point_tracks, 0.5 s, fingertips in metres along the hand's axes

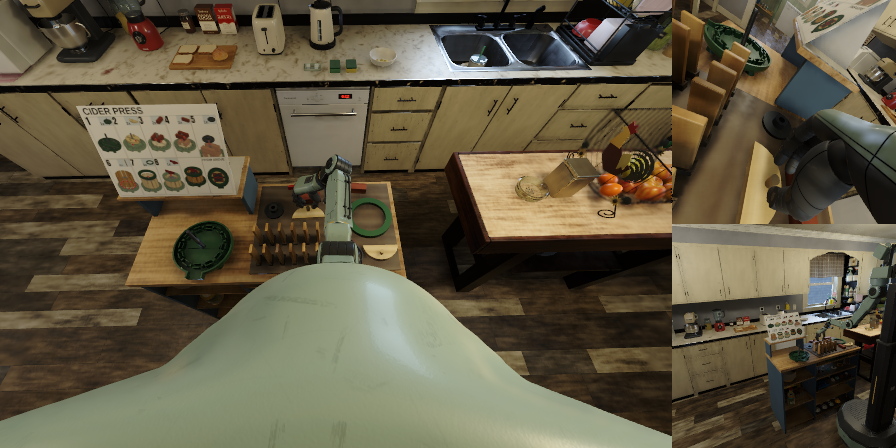R -115 -81 1022, 0 50 86, -96 -24 14, 29, tips 20 32 148, 31 80 150, 8 80 150, -13 48 80. Base. Camera 1743, 0 -50 -87
0: (303.7, 184.6, 0.919)
1: (312.5, 204.7, 1.019)
2: (301.1, 201.9, 1.026)
3 thumb: (0.020, 0.032, 0.148)
4 index: (0.031, 0.080, 0.150)
5 middle: (0.008, 0.080, 0.150)
6 ring: (-0.013, 0.048, 0.080)
base: (0.000, 0.000, 0.000)

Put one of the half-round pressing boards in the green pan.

0: (304.3, 188.9, 0.941)
1: (312.1, 207.8, 1.042)
2: (302.8, 205.5, 1.047)
3 thumb: (0.019, 0.036, 0.148)
4 index: (0.031, 0.076, 0.150)
5 middle: (0.008, 0.076, 0.150)
6 ring: (-0.014, 0.048, 0.080)
